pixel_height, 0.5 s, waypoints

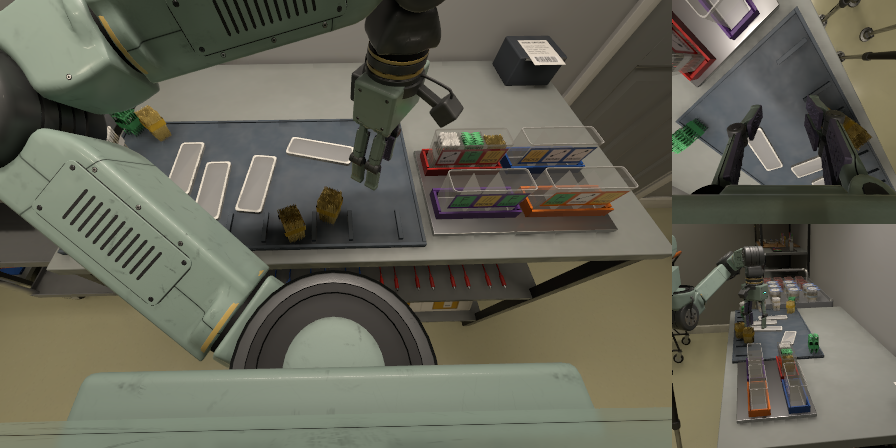R 65 314 296, 0 100 0, -58 0 -81, 55. Base. Head -1 60. Camera 434, 0 87 50, 100 0 0

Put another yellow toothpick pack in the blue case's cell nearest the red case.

R326180113500474501500
